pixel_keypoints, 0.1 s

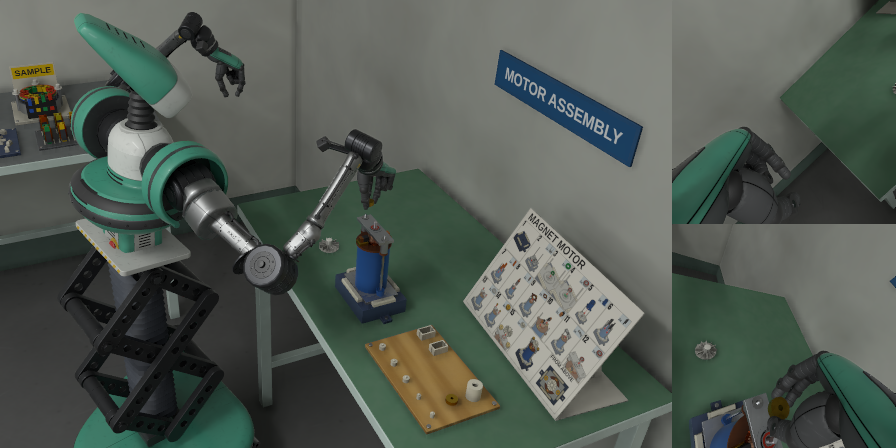R 79 -56 1722, -3 85 53, 39 -48 79, 17, tips 16 31 125, 25 63 126, 6 63 125, -10 43 56, -22 41 51. L -305 -385 2096, -4 84 54, -97 10 -24, 8, tips 15 -31 124, 15 -63 126, 7 -44 74, -10 -40 66, -22 -39 59. Base. Camera 1161, 3 -84 -54

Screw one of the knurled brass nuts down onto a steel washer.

R532402512527470516529463509t502519494i498489497m500493497r500500500l500500500 L394243500393303500399302499t500500500i500501499m500500500r500500500l500500499 B500500500
